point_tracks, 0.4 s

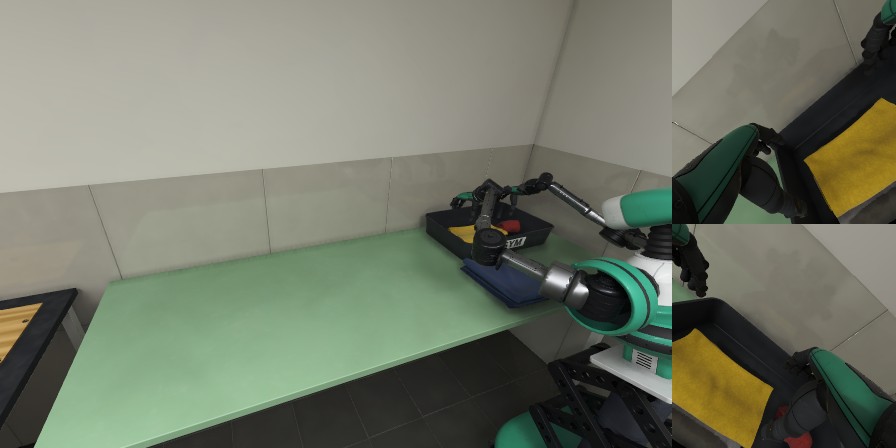R 792 -80 1490, -10 79 60, -41 -58 70, 85, tips 15 -3 125, 21 97 126, 4 97 125, -12 97 122, -27 94 107. L 584 -51 1422, -7 79 62, 25 61 -75, 85, tips 15 3 125, 21 -98 126, 4 -96 125, -12 -96 122, -28 -97 106. Base. Camera 774, 1 -89 -45
0: (512.4, 184.2, 1.418)
1: (510.3, 212.3, 1.453)
2: (493.0, 200.3, 1.527)
3: (0.015, -0.003, 0.125)
4: (0.021, 0.097, 0.126)
5: (0.004, 0.097, 0.125)
6: (-0.012, 0.097, 0.122)
7: (-0.027, 0.094, 0.107)
10: (472.5, 189.3, 1.348)
11: (470.2, 218.7, 1.383)
12: (457.4, 205.2, 1.462)
13: (0.015, 0.003, 0.125)
14: (0.021, -0.098, 0.126)
15: (0.004, -0.096, 0.125)
16: (-0.012, -0.096, 0.122)
17: (-0.028, -0.097, 0.106)
base: (0.000, 0.000, 0.000)

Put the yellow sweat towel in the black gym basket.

0: (523.3, 184.9, 1.363)
1: (520.4, 214.5, 1.401)
2: (500.4, 199.7, 1.477)
3: (0.015, -0.013, 0.123)
4: (0.021, 0.106, 0.124)
5: (0.004, 0.107, 0.125)
6: (-0.012, 0.107, 0.122)
7: (-0.028, 0.104, 0.102)
10: (479.7, 190.4, 1.290)
11: (476.8, 221.5, 1.327)
12: (462.5, 204.8, 1.411)
13: (0.015, 0.013, 0.123)
14: (0.021, -0.106, 0.124)
15: (0.004, -0.107, 0.125)
16: (-0.012, -0.107, 0.121)
17: (-0.028, -0.104, 0.103)
